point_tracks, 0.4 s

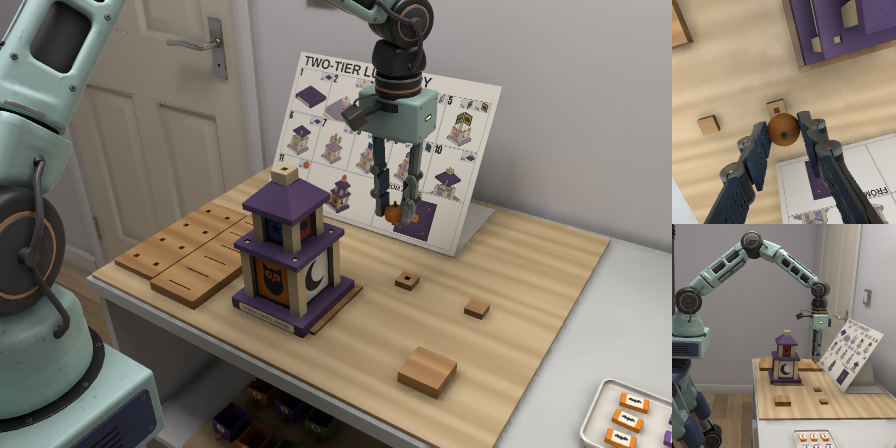R 90 -29 964, 3 85 53, -82 -28 50, 32. Base. Camera 1447, -3 -85 -53
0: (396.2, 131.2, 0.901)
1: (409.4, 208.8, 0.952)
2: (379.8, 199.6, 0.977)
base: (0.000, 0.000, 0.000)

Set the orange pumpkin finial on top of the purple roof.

0: (350.1, 80.3, 0.851)
1: (363.7, 164.5, 0.904)
2: (338.9, 157.5, 0.925)
